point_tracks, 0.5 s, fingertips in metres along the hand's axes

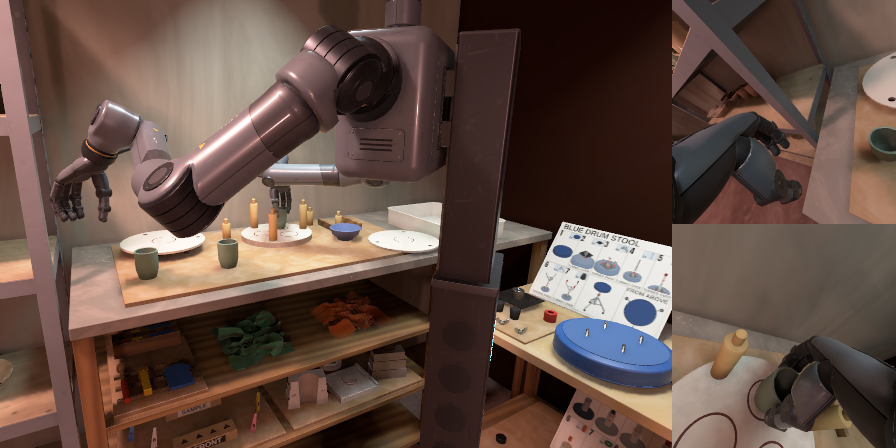R -212 -44 1529, -1 97 24, 5 -24 97, 55, tips 17 10 124, 27 80 125, 6 82 125, -15 74 121. L -535 -22 907, -1 97 25, 97 7 -22, 49, tips 17 -14 124, 27 -80 125, 6 -80 125, -16 -80 121. Base. Camera 1240, 2 -97 -25
0: (276.5, 178.2, 1.500)
1: (275.2, 213.1, 1.493)
2: (279.0, 208.7, 1.566)
3 thumb: (0.017, 0.010, 0.124)
4 index: (0.027, 0.080, 0.125)
5 middle: (0.006, 0.082, 0.125)
6 ring: (-0.015, 0.074, 0.121)
10: (80.7, 157.1, 0.877)
11: (101.9, 213.9, 0.900)
12: (74.9, 211.8, 0.915)
13 thumb: (0.017, -0.014, 0.124)
14 index: (0.027, -0.080, 0.125)
15 middle: (0.006, -0.080, 0.125)
16 ring: (-0.016, -0.080, 0.121)
base: (0.000, 0.000, 0.000)

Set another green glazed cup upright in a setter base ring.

0: (271.2, 166.7, 1.466)
1: (270.1, 203.0, 1.449)
2: (273.8, 197.9, 1.542)
3 thumb: (0.017, 0.001, 0.124)
4 index: (0.028, 0.092, 0.125)
5 middle: (0.006, 0.093, 0.125)
6 ring: (-0.017, 0.092, 0.121)
10: (80.8, 157.1, 0.877)
11: (101.9, 214.0, 0.900)
12: (74.9, 211.8, 0.915)
14 index: (0.026, -0.080, 0.125)
